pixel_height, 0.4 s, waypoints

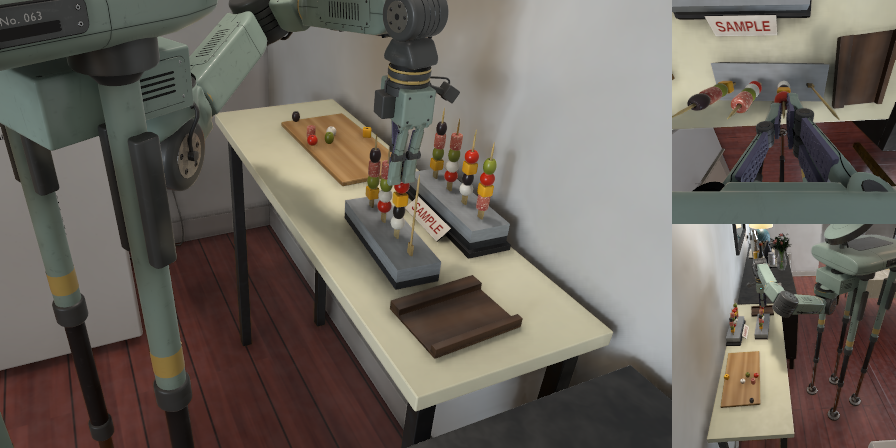R 117 432 866, 0 100 0, 35 0 -94, 6. Base. Camera 598, 2 53 85, 100 -4 0

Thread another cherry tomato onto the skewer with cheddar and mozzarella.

R398174161500500500502
